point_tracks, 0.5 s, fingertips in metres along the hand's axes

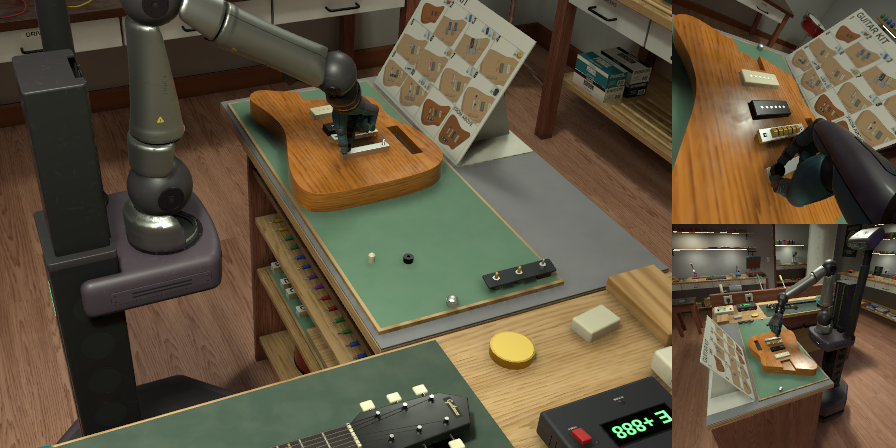R 23 -161 1753, -3 82 58, 39 -52 76, 5, tips 14 33 124, 16 60 125, 7 45 64, -10 43 57, -22 42 52. Base. Camera 1831, 2 -81 -58
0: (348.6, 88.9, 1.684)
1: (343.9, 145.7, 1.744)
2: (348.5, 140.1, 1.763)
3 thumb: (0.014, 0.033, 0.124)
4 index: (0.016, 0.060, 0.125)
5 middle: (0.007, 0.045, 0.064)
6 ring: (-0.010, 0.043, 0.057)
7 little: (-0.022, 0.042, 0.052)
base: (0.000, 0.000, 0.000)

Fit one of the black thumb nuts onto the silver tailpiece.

0: (347.2, 89.2, 1.683)
1: (341.4, 144.3, 1.749)
2: (349.9, 141.9, 1.757)
3 thumb: (0.017, 0.040, 0.122)
4 index: (0.017, 0.053, 0.123)
5 middle: (0.007, 0.045, 0.063)
6 ring: (-0.011, 0.043, 0.057)
7 little: (-0.021, 0.041, 0.052)
